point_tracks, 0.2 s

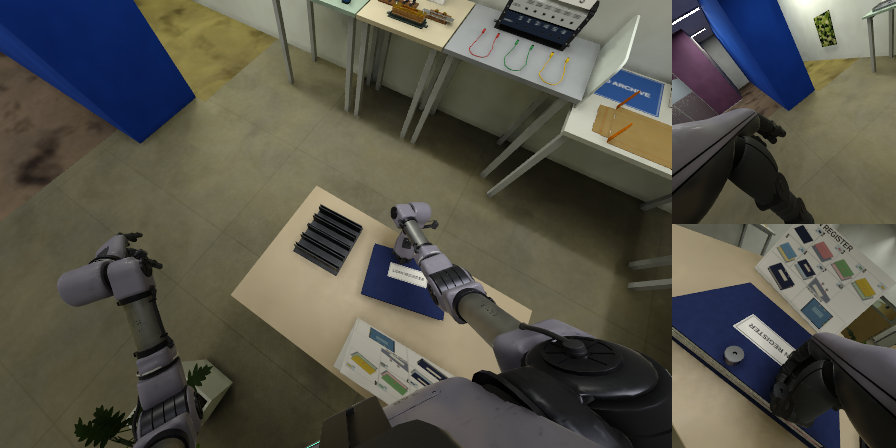R 281 128 956, 0 36 93, -23 91 -35, 17, tips 14 29 124, 22 62 125, 5 60 125, -11 40 63, -27 38 57. L -555 80 671, 0 22 98, 70 70 -16, 96, tips 15 12 123, 26 -105 124, 5 -106 125, -16 -106 122, -40 -102 103. Base. Camera 1766, 0 -36 -93
0: (411.1, 246.2, 0.844)
1: (402.8, 249.5, 0.963)
2: (401.6, 257.9, 0.950)
3: (0.014, 0.029, 0.124)
4: (0.022, 0.062, 0.125)
5: (0.005, 0.060, 0.125)
6: (-0.011, 0.040, 0.063)
7: (-0.027, 0.038, 0.057)
10: (105.1, 245.3, 0.554)
11: (156.9, 264.7, 0.662)
12: (134.2, 236.4, 0.680)
13: (0.015, 0.012, 0.123)
14: (0.026, -0.105, 0.124)
15: (0.005, -0.106, 0.125)
16: (-0.016, -0.106, 0.122)
17: (-0.040, -0.102, 0.103)
base: (0.000, 0.000, 0.000)

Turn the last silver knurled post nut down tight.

0: (410.9, 246.2, 0.845)
1: (403.4, 251.6, 0.960)
2: (400.9, 255.9, 0.954)
3: (0.018, 0.053, 0.115)
4: (0.021, 0.050, 0.121)
5: (0.005, 0.048, 0.120)
6: (-0.011, 0.040, 0.060)
7: (-0.027, 0.038, 0.055)
10: (105.0, 245.3, 0.553)
11: (156.8, 264.7, 0.662)
12: (134.1, 236.4, 0.680)
